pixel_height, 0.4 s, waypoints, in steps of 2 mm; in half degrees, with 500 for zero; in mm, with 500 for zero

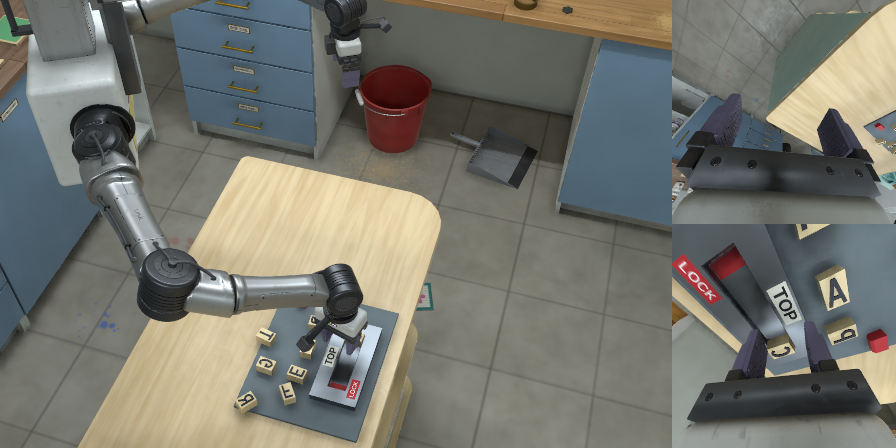R -8 1447 953, 0 100 1, -84 0 54, 48. L 8 1246 1586, 0 100 0, 21 0 -98, 94. Camera 2368, -1 75 66, 100 1 0

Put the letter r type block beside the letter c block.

R303357460500587501500 L345067561
